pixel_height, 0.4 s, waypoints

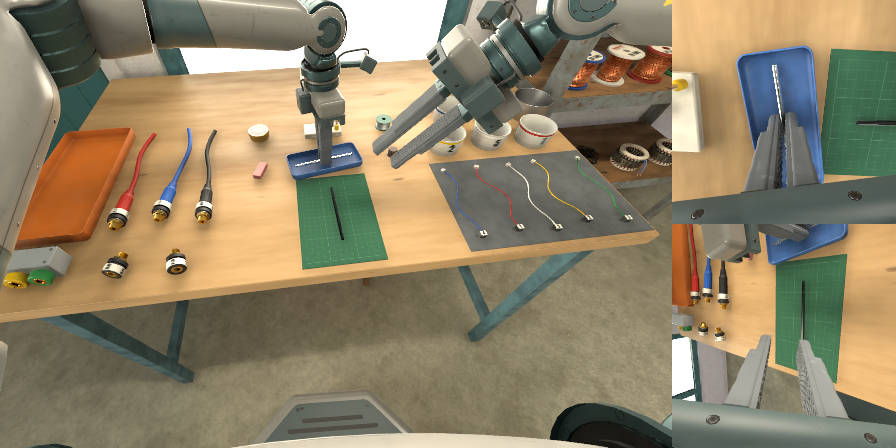R 82 296 366, -65 76 1, 76 65 -3, 30. L -25 435 520, 1 100 1, 32 0 -95, 5. Camera 452, 0 79 61, 100 0 0

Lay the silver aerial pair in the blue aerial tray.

R389151157 L324156018500500499515
